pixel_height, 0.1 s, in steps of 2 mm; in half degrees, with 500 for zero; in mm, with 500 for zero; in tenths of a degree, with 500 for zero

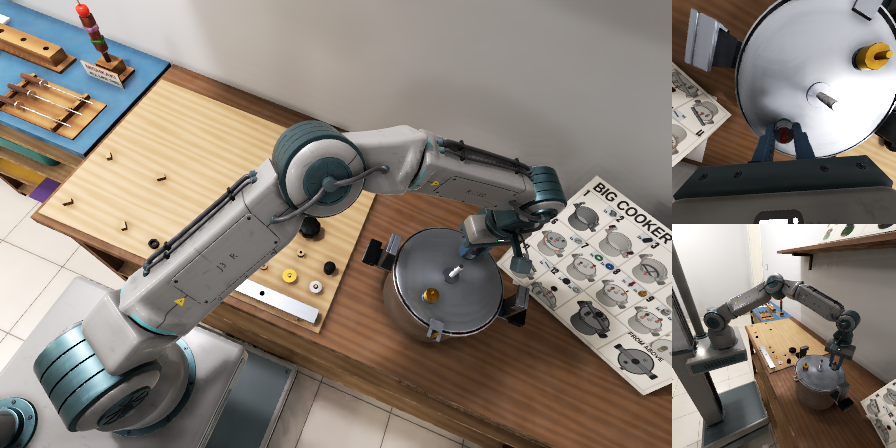R 358 670 301, 0 100 0, -99 0 -12, 24. Base. Camera 1626, 10 88 46, 99 -11 0

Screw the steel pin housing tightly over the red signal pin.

R471249478499557501476
